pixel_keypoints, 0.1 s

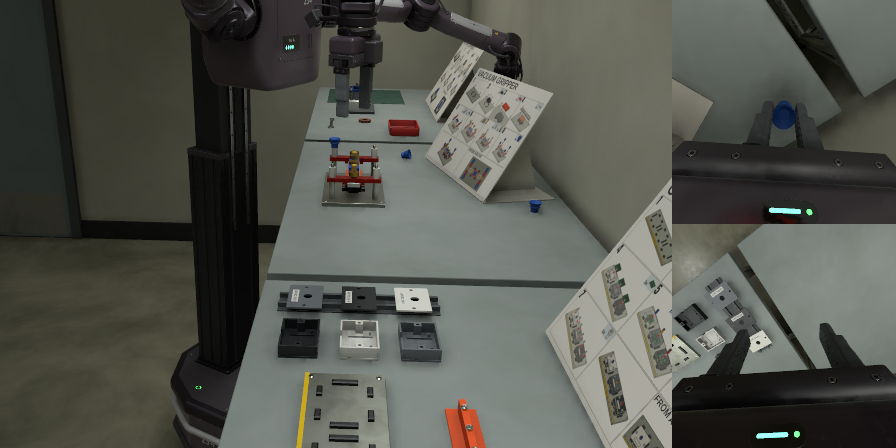R 32 -209 1204, -2 93 36, 46 -31 83, 79. L 511 -268 2127, -2 93 36, 71 -24 66, 24. Base. Camera 1390, 2 -93 -36

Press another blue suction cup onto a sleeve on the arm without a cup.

R519218500 L667291491666348489660350492 B500500500
